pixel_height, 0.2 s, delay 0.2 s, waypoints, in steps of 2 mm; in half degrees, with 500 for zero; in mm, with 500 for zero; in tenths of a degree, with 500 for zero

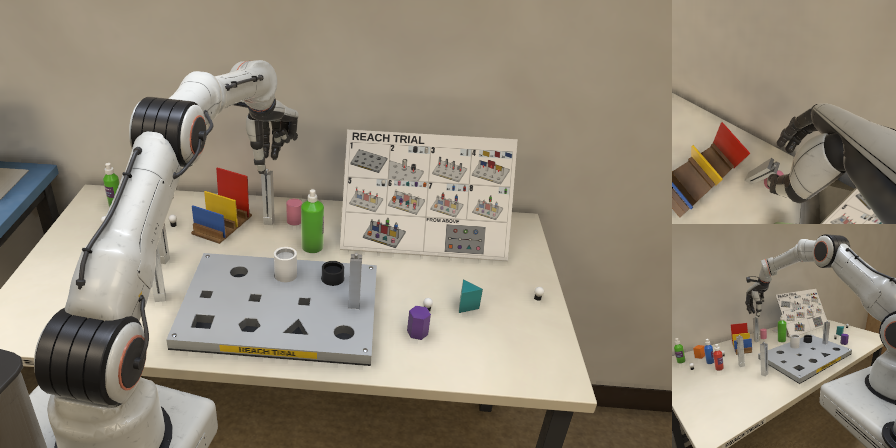R -161 783 1461, 0 100 0, 19 0 98, 53, tips 21 29 177, 34 103 178, 9 104 178, -14 58 94, -30 55 85. Base. Camera 1736, 1 56 83, 100 -2 0

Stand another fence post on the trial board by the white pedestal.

R265160474501500500501t500499500i500500500r500500500l500500500 B500500500
